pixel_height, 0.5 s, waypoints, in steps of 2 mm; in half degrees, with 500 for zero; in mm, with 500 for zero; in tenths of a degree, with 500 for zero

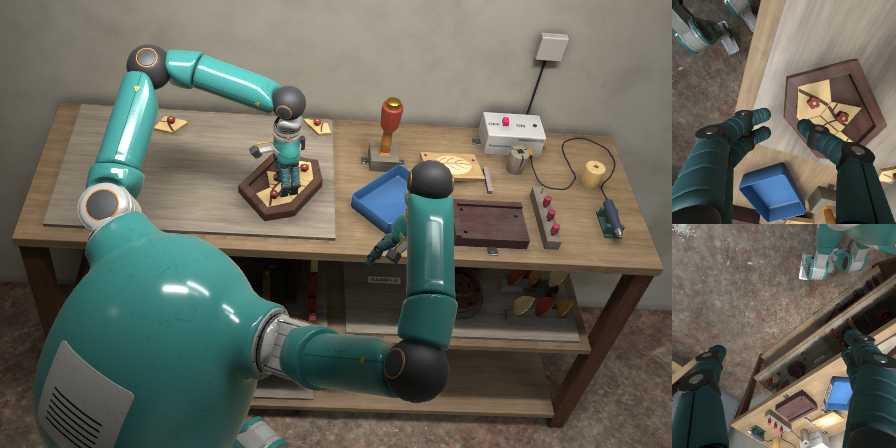R 231 1075 907, 1 100 0, -81 0 59, 126, tips 0 -75 146, 12 74 147, -12 74 147. L -1 1260 1319, 0 100 1, -33 0 94, 29, tips 0 23 145, 12 -22 147, -12 -22 147. Base. Camera 2190, 7 72 69, 100 -9 0

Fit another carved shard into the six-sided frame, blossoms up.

R409276556500500501500 L284183464500500501501t500501500i500500500m500500500 B601456391
